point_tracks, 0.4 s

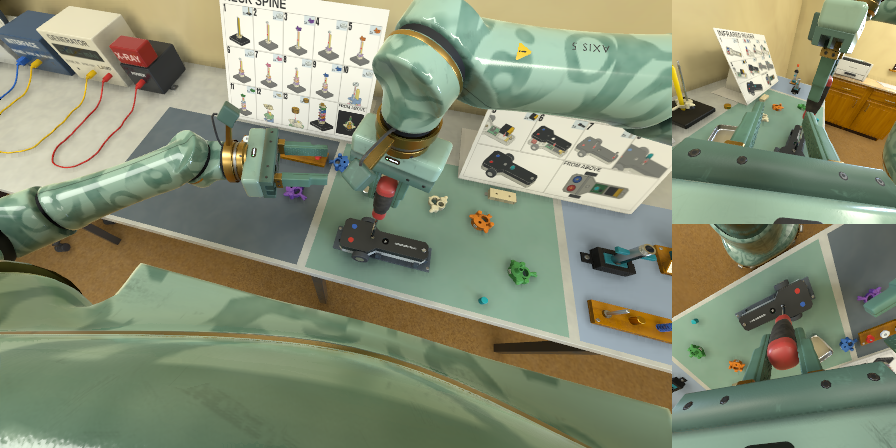R 77 -47 408, 0 44 90, -88 -42 20, 28. L -26 -101 439, 100 2 7, 1 90 -43, 50. Base. Camera 1361, 0 -45 -90
0: (401.7, 137.3, 0.300)
1: (398.2, 199.5, 0.403)
2: (370.0, 187.3, 0.413)
10: (247.7, 161.0, 0.431)
11: (319.3, 180.7, 0.424)
12: (319.8, 147.7, 0.454)
base: (0.000, 0.000, 0.000)

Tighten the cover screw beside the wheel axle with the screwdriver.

0: (405.9, 136.0, 0.300)
1: (391.8, 190.7, 0.409)
2: (381.1, 195.5, 0.405)
10: (247.8, 161.0, 0.430)
11: (319.4, 180.8, 0.424)
12: (319.9, 147.7, 0.454)
